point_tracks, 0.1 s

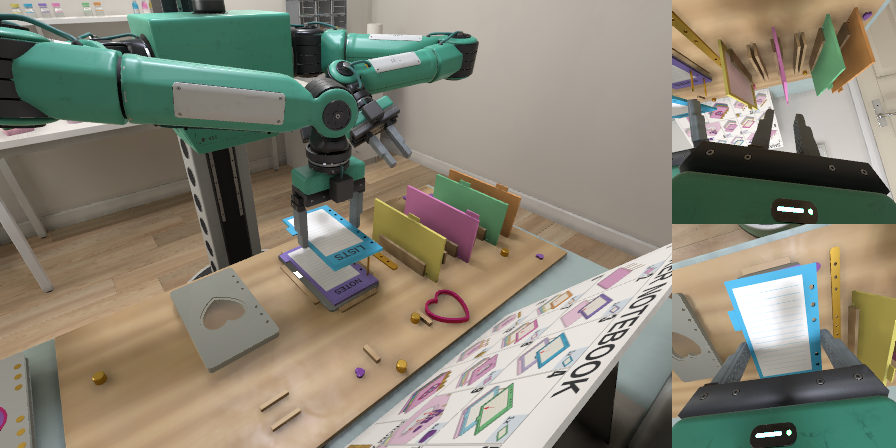R -11 10 618, 0 84 55, 83 -31 47, 96. L 127 -137 723, 56 80 -22, 83 -54 17, 28. Base. Camera 449, 0 -84 -55
0: (328.0, 164.5, 0.553)
1: (299.7, 239.7, 0.591)
2: (355.6, 218.4, 0.646)
10: (363.0, 112.3, 0.749)
11: (406.9, 149.4, 0.727)
12: (387.9, 161.4, 0.718)
base: (0.000, 0.000, 0.000)

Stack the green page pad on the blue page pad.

0: (324.9, 172.7, 0.562)
1: (301.0, 246.0, 0.601)
2: (350.3, 224.7, 0.654)
10: (380.3, 110.1, 0.769)
11: (419.4, 151.0, 0.759)
12: (402.1, 159.8, 0.743)
